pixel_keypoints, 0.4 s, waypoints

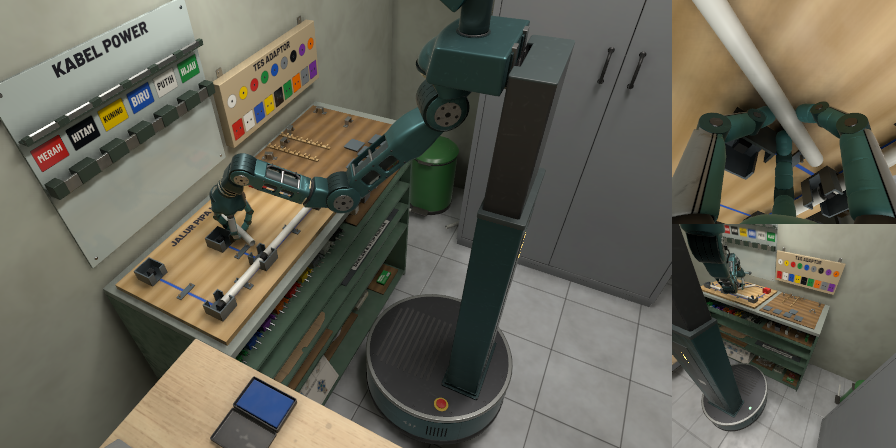R -285 18 1375, 6 73 69, 94 19 -28, 24, tips 0 -19 151, 20 11 153, -17 10 151. Base. Camera 1823, -6 -73 -68

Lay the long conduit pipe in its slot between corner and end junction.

R390453489395499489403502491t500505498i490495496m505497498 B500500500
